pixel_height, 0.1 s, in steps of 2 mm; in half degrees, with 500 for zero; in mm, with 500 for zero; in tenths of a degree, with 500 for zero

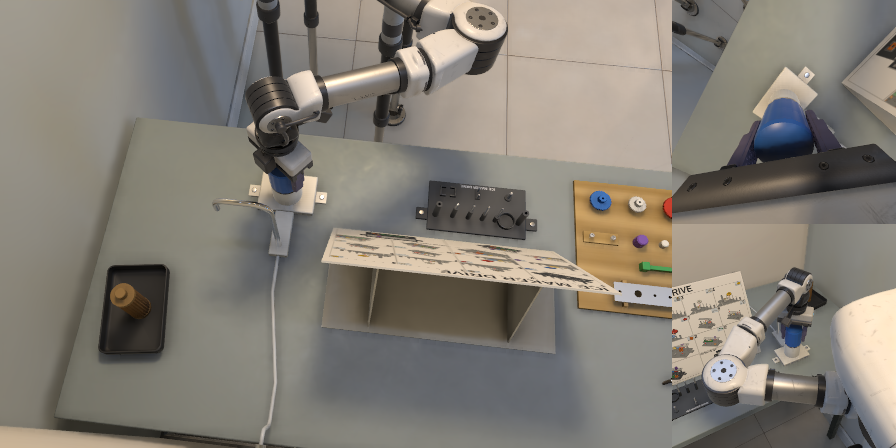R -89 953 471, 0 100 0, 70 0 -71, 59. Base. Camera 1901, 0 93 36, 100 0 0

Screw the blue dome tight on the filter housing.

R283172474499500500511 B500500500
